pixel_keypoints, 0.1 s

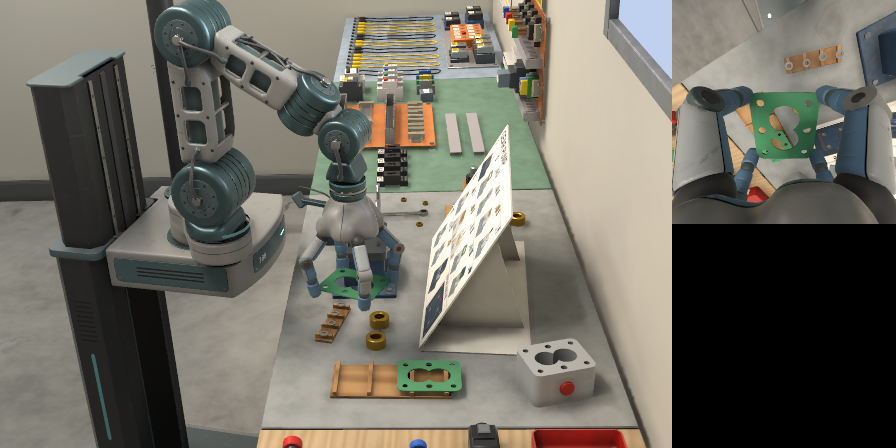R 29 97 1535, 6 90 43, 97 -16 20, 113, tips 0 -65 157, 66 0 157, 0 68 157, -66 0 158. Base. Camera 1713, -5 -90 -44

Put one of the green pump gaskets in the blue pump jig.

R514448520483546528552540512t500504500i494500500m500493500r507500500 B500500500
